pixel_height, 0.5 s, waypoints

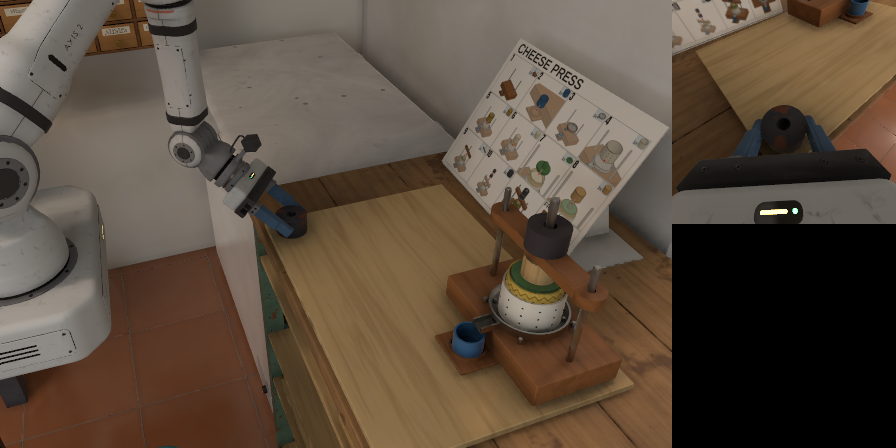R -88 658 932, 77 61 -20, -25 0 -97, 57. Camera 694, -1 58 81, 100 1 0

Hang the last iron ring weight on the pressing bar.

R316199107500502499490
